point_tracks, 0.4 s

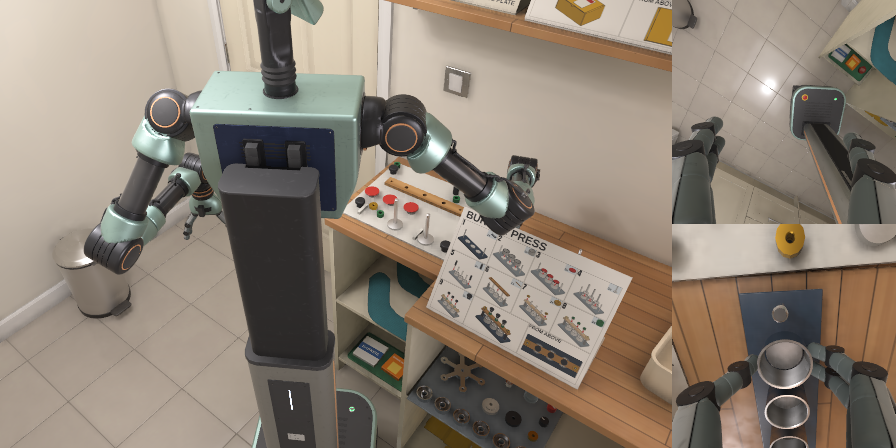R 516 26 1680, 4 74 67, 63 -54 56, 51, tips 0 -34 145, 12 33 147, -12 34 147. L -353 30 1606, 3 75 66, 99 6 -11, 126, tips 0 75 145, 12 -74 147, -12 -74 147. Base. Camera 1203, -3 -75 -66
0: (514.0, 200.7, 1.600)
1: (501.7, 238.1, 1.660)
2: (512.5, 225.2, 1.700)
3: (0.000, -0.034, 0.145)
4: (0.012, 0.033, 0.147)
5: (-0.012, 0.034, 0.147)
10: (204.0, 201.0, 1.526)
11: (236.5, 235.0, 1.597)
12: (187.2, 231.8, 1.614)
13: (0.000, 0.075, 0.145)
14: (0.012, -0.074, 0.147)
15: (-0.012, -0.074, 0.147)
base: (0.000, 0.000, 0.000)

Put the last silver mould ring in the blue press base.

0: (513.7, 202.4, 1.604)
1: (502.5, 238.2, 1.668)
2: (511.0, 228.0, 1.700)
3: (0.000, -0.024, 0.143)
4: (0.012, 0.025, 0.146)
5: (-0.012, 0.026, 0.146)
10: (204.1, 201.0, 1.525)
11: (236.6, 235.1, 1.597)
12: (187.2, 231.9, 1.613)
